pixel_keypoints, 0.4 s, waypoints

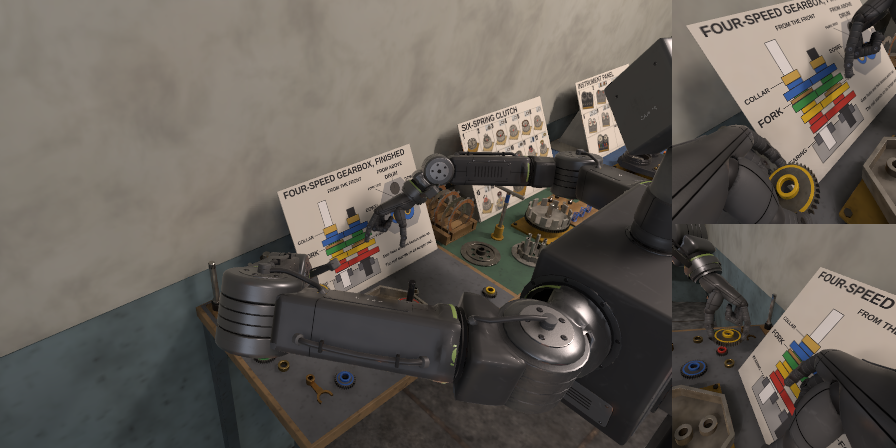R 113 38 1130, -11 98 17, -98 -13 14, 48, tips 13 -2 105, 13 81 105, 6 36 62, -9 34 55, -18 33 50. L -40 145 1049, 37 68 63, 32 55 -77, 33, tips 12 -9 104, 13 -71 105, 5 -38 52, -9 -35 47, -18 -35 42. Base. Camera 825, 3 -82 -57

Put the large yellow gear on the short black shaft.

R554447500564526499532520500t500500500i500500500m500501499r500500500l500500500 L511512444535580453528562444t501487499i501514499m500500501r500500500l500500500 B500500500
